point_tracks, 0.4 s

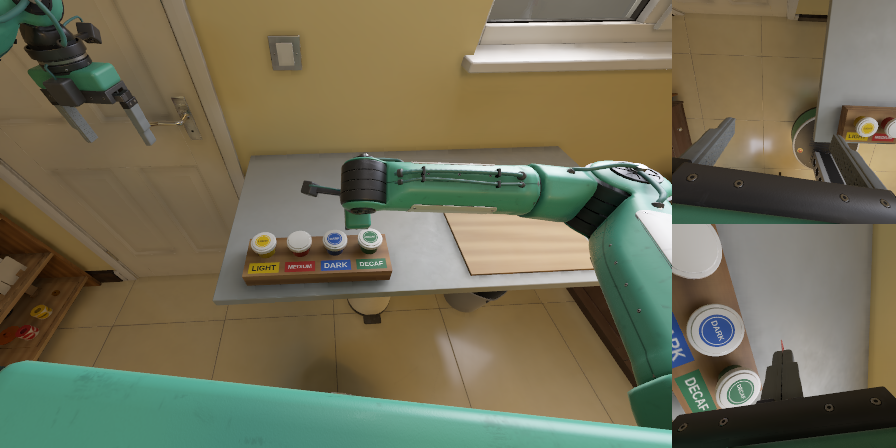R 38 -34 616, -3 13 99, -4 -99 13, 0. L -417 -168 499, 0 65 76, 100 7 -6, 110. Base. Camera 581, 0 -65 -76
0: (356.4, 197.4, 0.497)
1: (351.2, 212.9, 0.614)
2: (350.8, 204.6, 0.617)
10: (68.5, 65.5, 0.408)
11: (149.6, 136.7, 0.495)
12: (85.3, 133.4, 0.503)
base: (0.000, 0.000, 0.000)

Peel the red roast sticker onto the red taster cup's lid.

0: (305.4, 199.0, 0.475)
1: (310.2, 221.5, 0.588)
2: (310.0, 213.0, 0.593)
10: (68.5, 65.7, 0.408)
11: (149.6, 136.9, 0.495)
12: (85.3, 133.5, 0.503)
